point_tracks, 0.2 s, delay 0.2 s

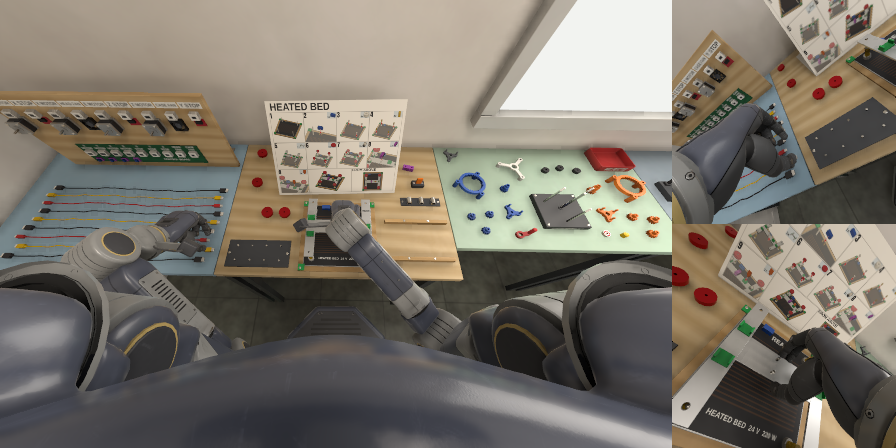R 8 4 685, -1 46 89, 1 -89 46, 38, tips 15 19 124, 23 73 125, 6 73 125, -10 43 56, -22 41 51. L -341 40 579, 0 45 89, -1 89 -45, 14, tips 15 -26 124, 15 -68 126, 7 -44 74, -10 -40 66, -22 -40 59. Base. Head 0 63. Camera 685, 0 -45 -89
0: (338.4, 203.5, 0.578)
1: (337.5, 233.1, 0.671)
2: (337.7, 216.1, 0.698)
3: (0.015, 0.019, 0.124)
4: (0.023, 0.073, 0.125)
5: (0.006, 0.073, 0.125)
6: (-0.010, 0.043, 0.056)
7: (-0.022, 0.041, 0.051)
10: (173.3, 216.3, 0.472)
11: (201.3, 244.7, 0.571)
12: (205.0, 232.4, 0.587)
13: (0.015, -0.026, 0.124)
14: (0.015, -0.068, 0.126)
15: (0.007, -0.044, 0.074)
16: (-0.010, -0.040, 0.066)
17: (-0.022, -0.040, 0.059)
base: (0.000, 0.000, 0.000)
head: (-0.001, 1.098)

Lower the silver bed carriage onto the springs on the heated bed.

0: (339.1, 204.0, 0.581)
1: (337.9, 231.2, 0.678)
2: (337.9, 218.5, 0.698)
3: (0.017, 0.045, 0.117)
4: (0.022, 0.060, 0.122)
5: (0.006, 0.061, 0.122)
6: (-0.010, 0.044, 0.055)
10: (173.3, 216.4, 0.471)
11: (201.3, 244.7, 0.571)
12: (204.9, 232.4, 0.586)
13: (0.015, -0.026, 0.125)
15: (0.007, -0.044, 0.075)
17: (-0.021, -0.040, 0.059)
head: (0.000, 1.096)
